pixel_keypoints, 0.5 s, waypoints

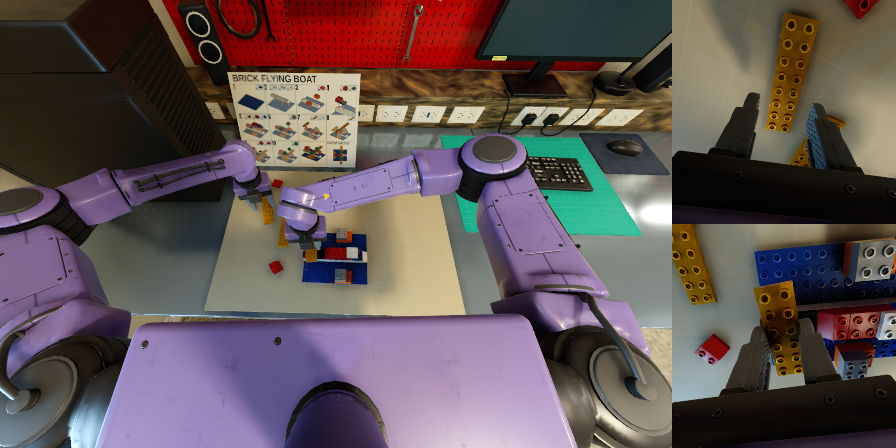R -71 57 636, 1 45 89, 100 -6 2, 31. L -235 -64 731, 0 45 89, 97 -21 10, 47. Base. Head -1 63. Camera 684, 0 -45 -89

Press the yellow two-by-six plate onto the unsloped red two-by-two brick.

R466507507467535506474535504 L414435500 E500499
